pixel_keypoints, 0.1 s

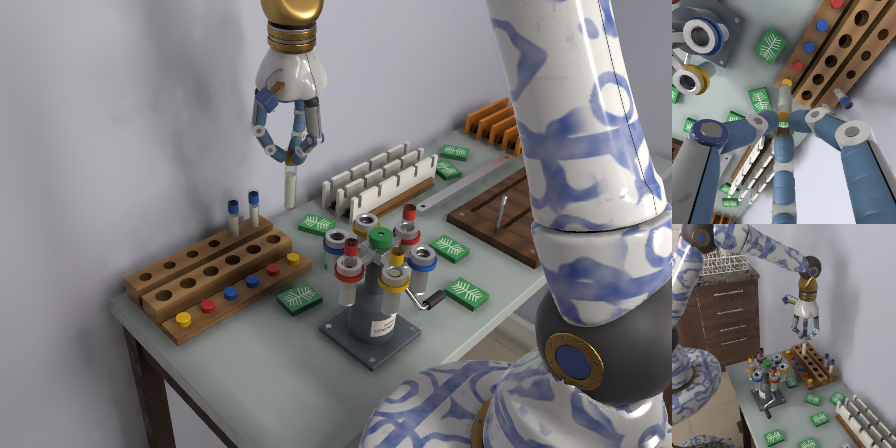R -62 -100 831, -5 80 59, -70 -45 55, 11, tips 0 -14 146, 11 6 146, -13 8 146. Base. Camera 653, 5 -81 -58

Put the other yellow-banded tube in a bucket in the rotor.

R495260468497393474486385466t500508496i490495495m510493494 B500500500
